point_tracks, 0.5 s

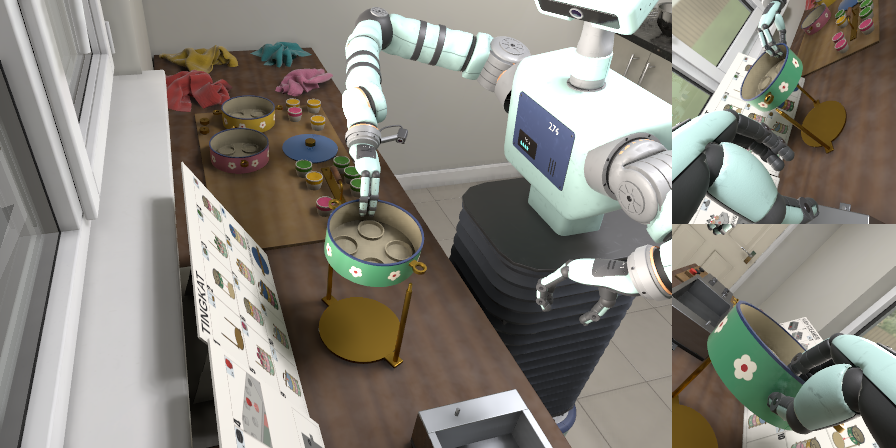R 57 -28 940, -4 97 24, -1 24 -97, 0, tips 14 41 101, 19 51 105, 3 52 106. L 317 116 720, -13 74 65, 86 42 -30, 38, tips 13 -14 104, 18 -65 105, 4 -65 105. Base. Camera 796, 5 -78 -62
0: (370.8, 139.9, 0.911)
1: (366.6, 206.3, 0.950)
2: (367.1, 208.7, 0.931)
3: (0.014, 0.041, 0.101)
4: (0.019, 0.051, 0.105)
5: (0.003, 0.052, 0.106)
10: (608.1, 245.2, 0.641)
11: (587.7, 318.0, 0.711)
12: (546.0, 298.3, 0.728)
13: (0.013, -0.014, 0.104)
14: (0.018, -0.065, 0.105)
15: (0.004, -0.065, 0.105)
base: (0.000, 0.000, 0.000)

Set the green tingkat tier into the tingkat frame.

0: (371.1, 151.9, 0.931)
1: (367.0, 216.9, 0.967)
2: (366.7, 219.2, 0.947)
3: (0.016, 0.052, 0.095)
4: (0.018, 0.044, 0.103)
5: (0.004, 0.047, 0.104)
10: (608.2, 245.2, 0.641)
11: (587.8, 318.0, 0.711)
12: (546.1, 298.3, 0.728)
